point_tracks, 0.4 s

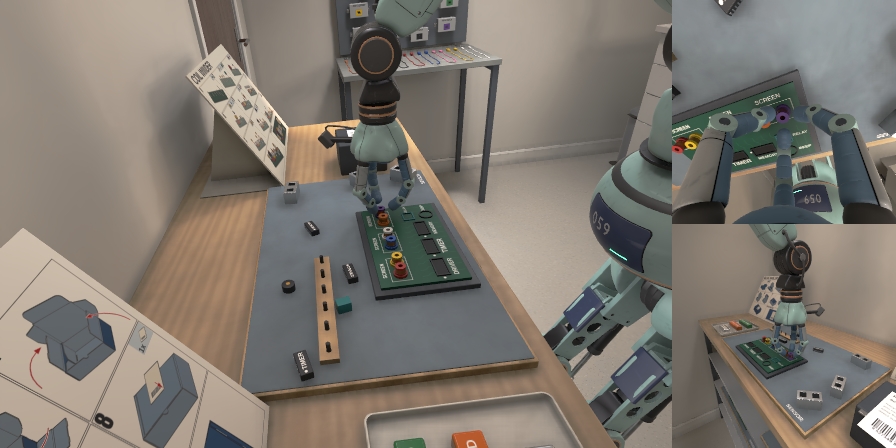R 80 -40 738, 9 85 52, 71 -42 56, 24, tips 0 -20 146, 17 10 146, -18 10 147. Base. Camera 417, -9 -85 -52
0: (377.6, 136.0, 0.676)
1: (371.6, 205.7, 0.726)
2: (387.9, 195.9, 0.751)
3: (0.000, -0.020, 0.146)
4: (0.017, 0.010, 0.146)
5: (-0.018, 0.010, 0.147)
base: (0.000, 0.000, 0.000)

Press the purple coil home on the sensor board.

0: (384.1, 131.7, 0.685)
1: (377.7, 200.9, 0.735)
2: (394.0, 191.1, 0.761)
3: (0.000, -0.020, 0.147)
4: (0.018, 0.010, 0.147)
